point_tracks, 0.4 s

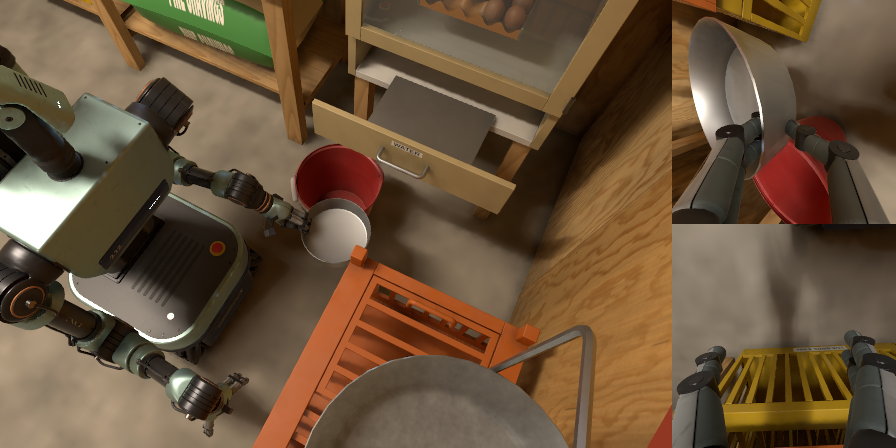R -282 463 1209, 2 41 91, 48 -80 36, 126, tips 0 -75 146, 12 74 147, -12 74 147. L -94 9 1374, 64 42 64, -75 14 65, 0, tips 0 9 144, 12 -7 147, -12 -8 146. Camera 1587, -2 -41 -91
0: (213.1, 400.5, 1.099)
1: (208.5, 431.2, 1.182)
2: (240.6, 377.6, 1.235)
3: (0.000, -0.075, 0.146)
4: (0.012, 0.074, 0.147)
5: (-0.012, 0.074, 0.147)
10: (272.8, 208.1, 1.296)
11: (300.3, 226.7, 1.380)
12: (305.1, 225.8, 1.367)
13: (0.000, 0.009, 0.144)
14: (0.012, -0.007, 0.147)
15: (-0.012, -0.008, 0.146)

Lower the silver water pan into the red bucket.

0: (213.3, 400.6, 1.100)
1: (208.7, 431.3, 1.183)
2: (240.7, 377.7, 1.235)
10: (274.3, 205.8, 1.297)
11: (301.3, 223.3, 1.384)
12: (306.3, 222.1, 1.371)
13: (0.000, -0.007, 0.137)
14: (0.012, 0.016, 0.134)
15: (-0.012, 0.012, 0.135)
